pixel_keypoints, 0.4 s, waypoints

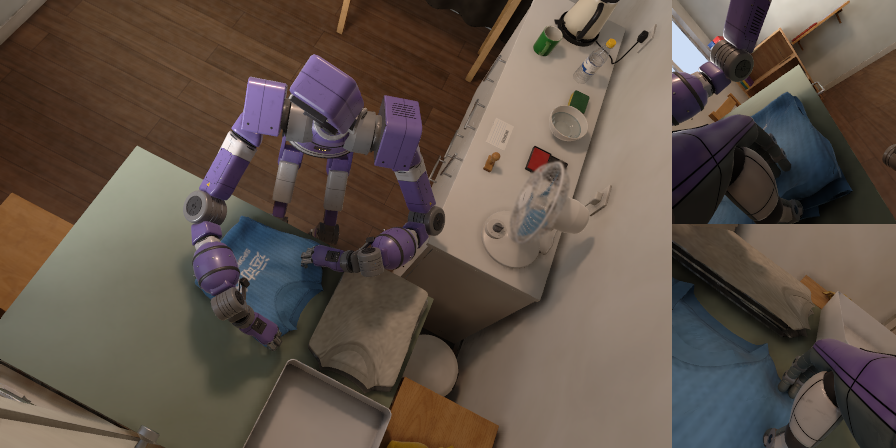R -211 321 1599, -15 39 91, 89 45 -5, 45, tips 15 17 124, 21 76 125, 4 77 125, -13 78 122. L -62 116 1700, -37 31 87, 89 39 24, 35, tips 15 -22 124, 21 -72 125, 4 -72 125, -13 -73 122. Base. Camera 2426, 16 -39 -91

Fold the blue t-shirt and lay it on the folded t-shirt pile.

R429648503419655503435668503t499503500i500496500m500496500r500496500 L493538500486558500472550501t500496500i500504500m500504500r500505500 B500500500
